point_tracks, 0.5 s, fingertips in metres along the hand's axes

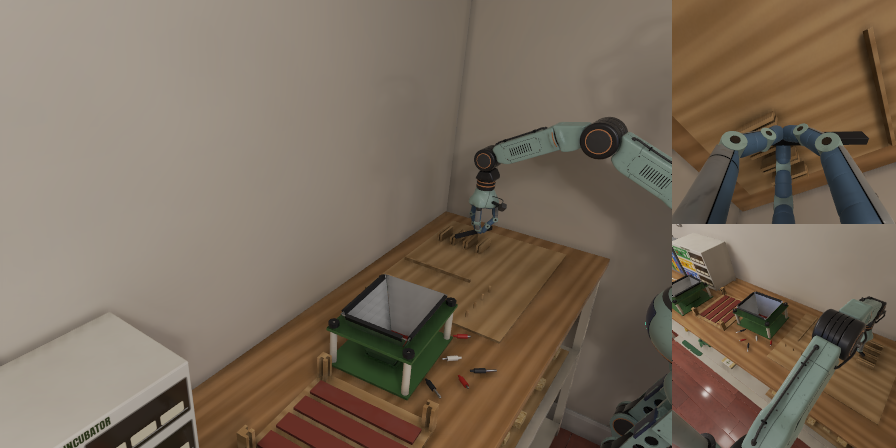R 490 17 1827, 0 91 42, -100 -3 8, 5, tips 0 -8 145, 6 2 145, -15 7 146. Base. Camera 1739, 2 -90 -44
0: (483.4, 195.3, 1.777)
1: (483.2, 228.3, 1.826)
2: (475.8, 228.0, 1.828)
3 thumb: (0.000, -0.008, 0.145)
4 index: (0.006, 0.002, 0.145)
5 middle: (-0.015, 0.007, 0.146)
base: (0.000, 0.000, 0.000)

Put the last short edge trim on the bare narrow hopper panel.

0: (474.4, 198.2, 1.669)
1: (474.5, 233.8, 1.713)
2: (468.3, 232.7, 1.722)
3 thumb: (0.000, 0.000, 0.140)
4 index: (-0.009, -0.002, 0.137)
5 middle: (0.003, -0.001, 0.137)
